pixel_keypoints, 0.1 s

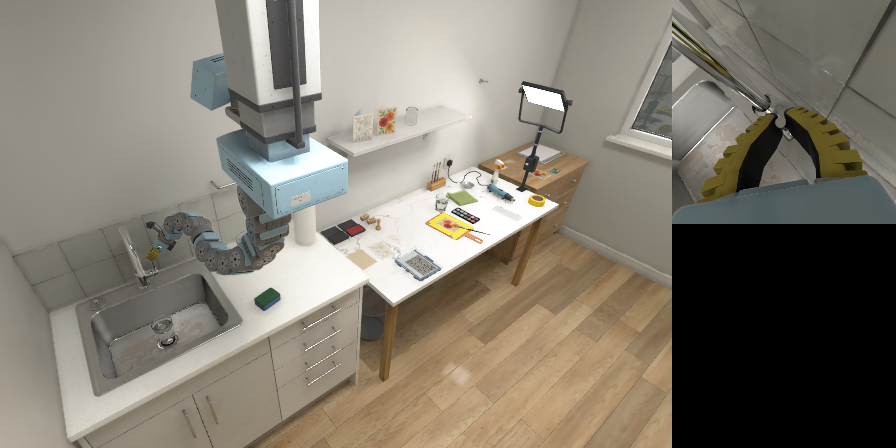R -802 140 1646, -68 62 40, -3 -56 83, 6. Base. Camera 1361, 0 -82 -58

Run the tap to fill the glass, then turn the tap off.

R329519507315544512316541505
